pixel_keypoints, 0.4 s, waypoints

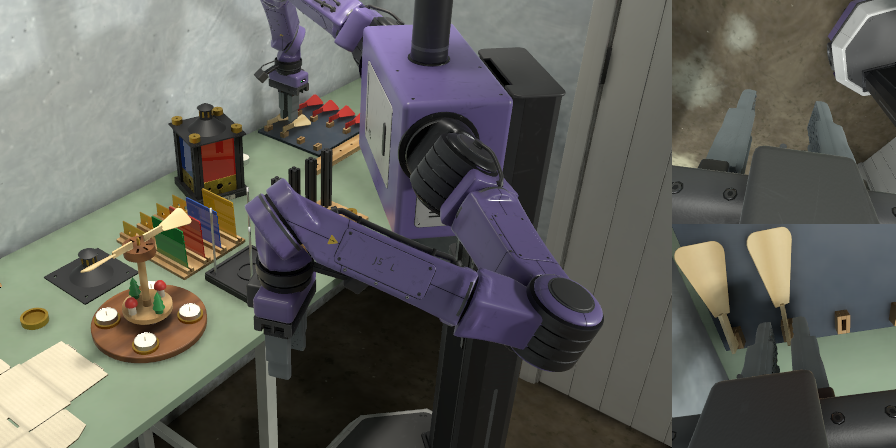R -122 -286 2100, -2 83 55, 79 35 -50, 16. L -63 168 1041, -2 83 55, 29 -52 80, 46. Base. Camera 986, 2 -83 -55

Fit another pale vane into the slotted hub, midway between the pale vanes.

R452287507447347507458353507 L449582500 B500500500
